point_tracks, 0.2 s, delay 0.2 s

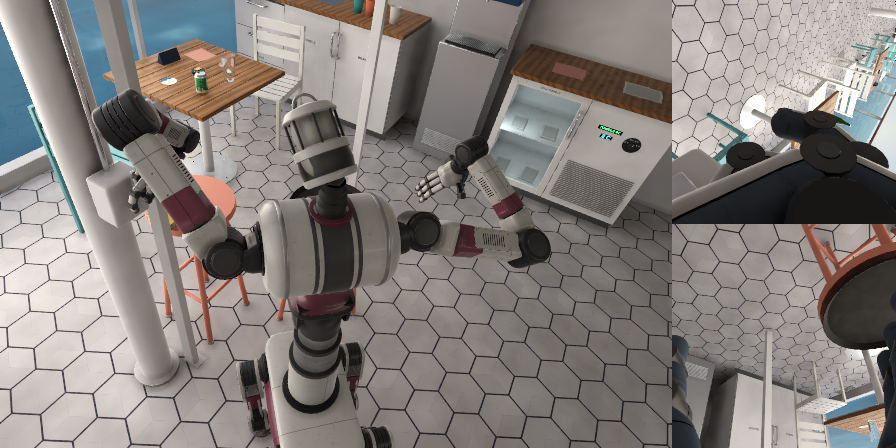R 352 -109 1486, -18 45 87, -96 10 -25, 126, tips 0 -75 145, 23 74 147, 0 74 147, -23 74 147. L -535 -38 1180, -48 86 -15, -20 -27 -94, 0, tips 0 1 138, 23 40 39, 0 16 73, -23 39 40. Camera 2005, 10 -72 -68
0: (454.4, 170.9, 1.381)
1: (458.8, 188.8, 1.505)
2: (419.7, 192.4, 1.468)
3: (0.000, -0.075, 0.145)
4: (0.023, 0.074, 0.147)
5: (0.000, 0.074, 0.147)
6: (-0.023, 0.074, 0.147)
10: (159.3, 170.7, 1.198)
11: (132.8, 207.5, 1.171)
12: (137.4, 209.8, 1.190)
13: (0.000, 0.001, 0.138)
14: (0.023, 0.040, 0.039)
15: (0.000, 0.016, 0.073)
16: (-0.023, 0.039, 0.040)

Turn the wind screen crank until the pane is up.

0: (454.6, 171.1, 1.378)
1: (459.0, 188.9, 1.502)
2: (419.8, 192.5, 1.465)
10: (159.4, 173.0, 1.190)
11: (129.1, 208.1, 1.161)
12: (136.2, 211.5, 1.189)
13: (0.000, 0.068, 0.147)
14: (0.023, 0.022, 0.127)
15: (0.000, 0.017, 0.127)
16: (-0.023, 0.023, 0.127)
